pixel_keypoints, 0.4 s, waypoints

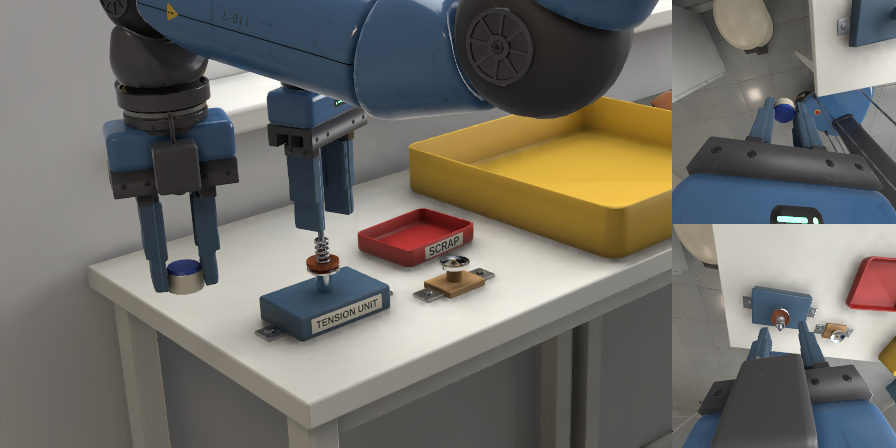R -11 -15 1067, 6 93 35, 54 -33 77, 40. L -121 36 893, 6 93 36, 96 -14 22, 28. Base. Camera 472, -5 -93 -35

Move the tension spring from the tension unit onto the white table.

R478345507468540507502509507 L317356485348573482322579489 B500500500
